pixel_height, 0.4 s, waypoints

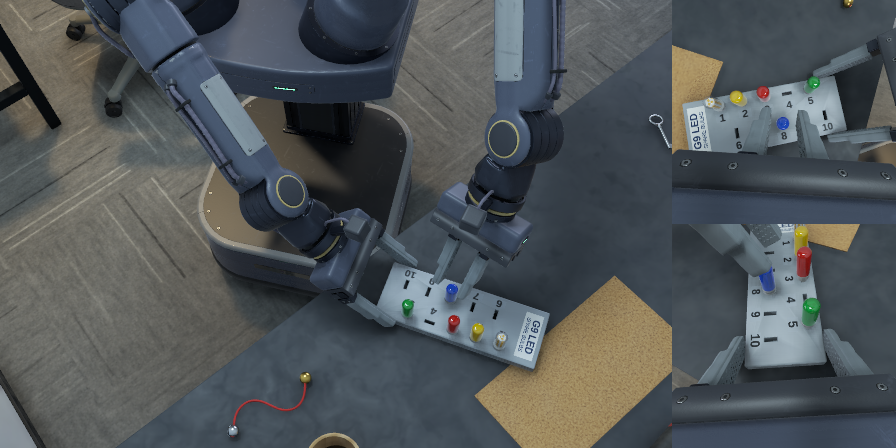R 36 955 418, 70 66 -28, -37 0 -93, 84. L 109 896 403, -32 85 -42, -79 1 61, 27. Camera 974, -4 88 48, 100 5 0

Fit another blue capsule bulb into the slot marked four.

R395289020500500500490 L450290045499469500500
